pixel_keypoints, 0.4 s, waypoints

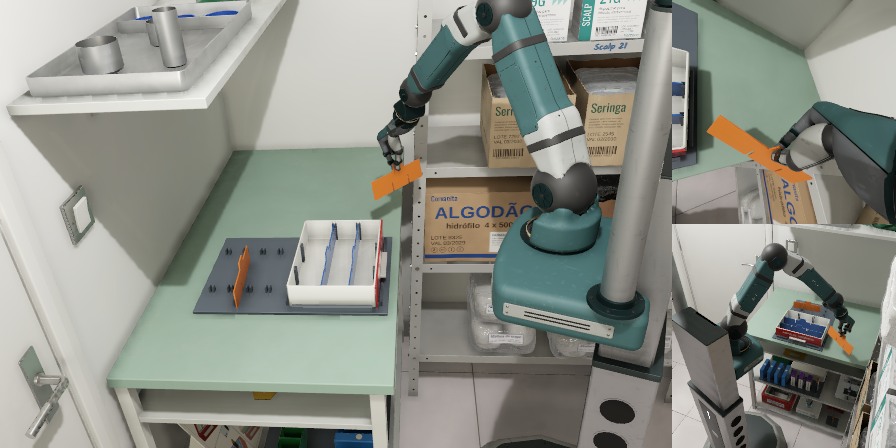R 155 -153 1646, 22 87 44, -57 -26 78, 0, tips 15 40 124, 16 52 125, 6 45 64. Base. Camera 920, -8 -85 -53

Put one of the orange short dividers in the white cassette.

R602332511608399508604396509t502513495i502487495m500500500 B500500500
